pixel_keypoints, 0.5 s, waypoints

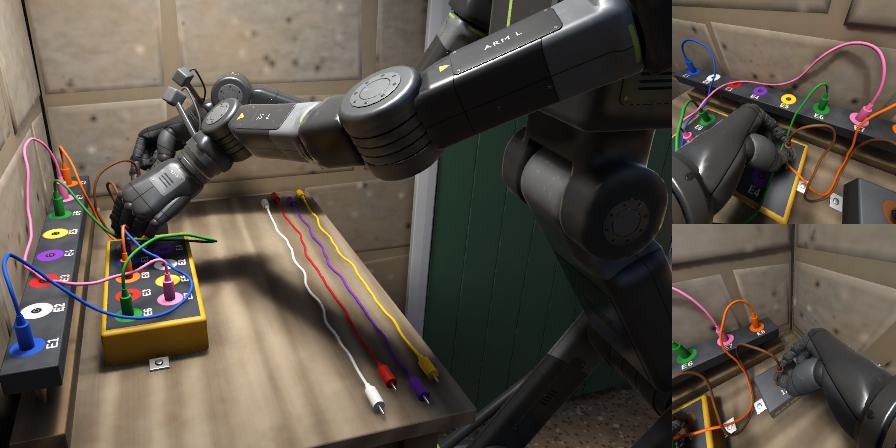R -344 -78 1047, -34 93 -15, -85 -24 47, 1, tips 15 36 124, 16 59 125, 7 45 63, -10 42 56, -22 42 51. L -315 4 897, -52 59 61, 53 -34 78, 1, tips 15 -36 125, 16 -59 126, 6 -45 63, -10 -43 56, -22 -42 51. Base. Camera 460, 2 -91 -41

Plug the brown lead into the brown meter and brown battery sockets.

R332346502310439503304436501t504534483i507466481m500500500r500501501l501500500 L317434499297505500289511504t505463481i507536480m500500501r501500500l501501500 B500500500
